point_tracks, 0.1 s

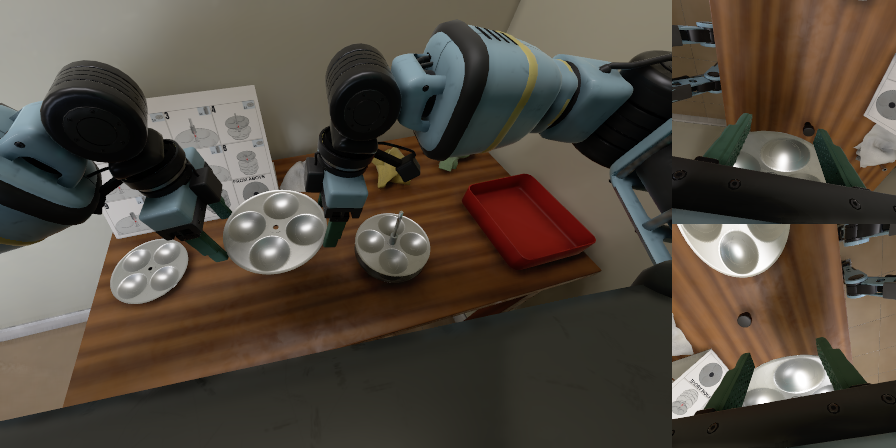R -14 -7 428, -19 60 78, 14 80 -59, 71. L -180 13 413, 18 56 81, -15 -80 59, 71. Base. Camera 562, 0 -60 -80
0: (341.7, 160.8, 0.335)
1: (323.1, 198.0, 0.455)
2: (330.0, 242.3, 0.401)
10: (167.1, 177.8, 0.316)
11: (223.2, 209.0, 0.440)
12: (217.2, 256.6, 0.386)
base: (0.000, 0.000, 0.000)

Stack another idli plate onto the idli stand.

0: (360.0, 157.8, 0.338)
1: (335.0, 195.9, 0.456)
2: (343.1, 238.6, 0.404)
10: (196.2, 173.1, 0.320)
11: (245.5, 204.7, 0.444)
12: (242.7, 250.8, 0.391)
